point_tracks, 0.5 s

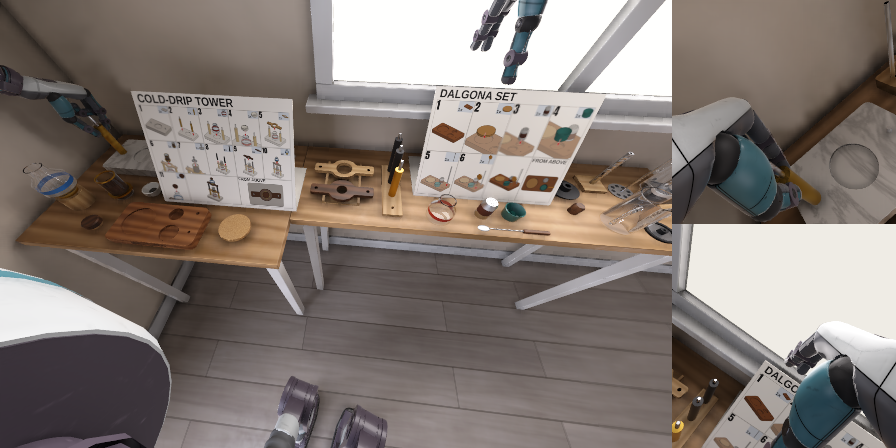R 294 -313 414, -1 55 83, 1 -83 55, 119, tips 21 -14 152, 30 130 154, 6 130 155. L -760 -309 717, -1 55 83, -30 80 -53, 6, tips 25 -39 153, 24 -76 155, 9 -56 78. Base. Camera 556, 0 -55 -83
0: (545.3, -46.9, 0.315)
1: (509.5, 71.3, 0.376)
2: (480.8, 39.8, 0.453)
3: (0.021, -0.014, 0.152)
4: (0.030, 0.130, 0.154)
5: (0.006, 0.130, 0.155)
10: (59.3, 86.6, 0.617)
11: (94.0, 128.7, 0.710)
12: (101.0, 124.1, 0.724)
13: (0.025, -0.039, 0.153)
14: (0.024, -0.076, 0.155)
15: (0.009, -0.056, 0.078)
base: (0.000, 0.000, 0.000)

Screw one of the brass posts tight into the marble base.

0: (545.4, -47.0, 0.314)
1: (509.6, 71.2, 0.376)
2: (480.9, 39.8, 0.453)
10: (58.2, 85.8, 0.614)
11: (95.2, 128.5, 0.706)
12: (98.5, 123.3, 0.721)
13: (0.025, -0.038, 0.153)
14: (0.024, -0.077, 0.155)
